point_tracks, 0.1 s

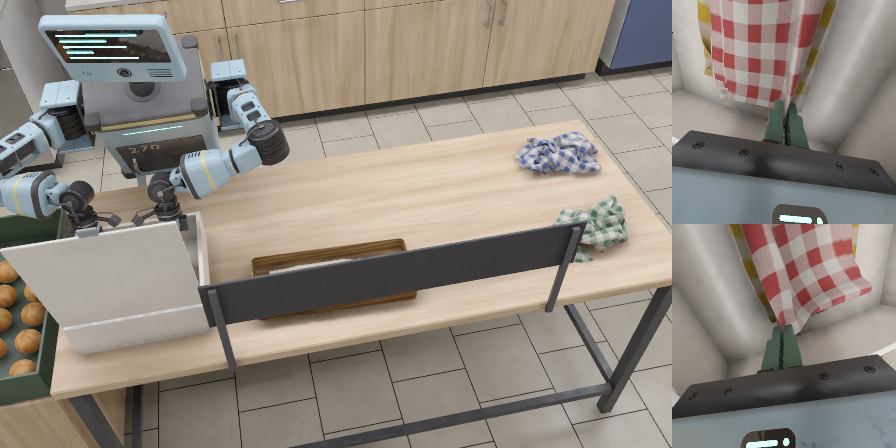R -660 113 1761, 10 88 46, 16 44 -88, 2. L -445 86 1792, 10 88 46, -17 -44 88, 4. Base. Camera 1386, -3 -70 -71
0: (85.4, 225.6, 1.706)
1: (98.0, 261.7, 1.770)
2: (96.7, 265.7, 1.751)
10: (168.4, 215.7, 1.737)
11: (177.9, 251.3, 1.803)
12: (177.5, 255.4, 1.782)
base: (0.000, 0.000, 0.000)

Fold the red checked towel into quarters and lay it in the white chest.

0: (85.6, 225.8, 1.710)
1: (98.3, 261.8, 1.774)
2: (97.1, 265.4, 1.757)
10: (168.7, 216.1, 1.741)
11: (178.2, 251.7, 1.806)
12: (177.9, 255.2, 1.788)
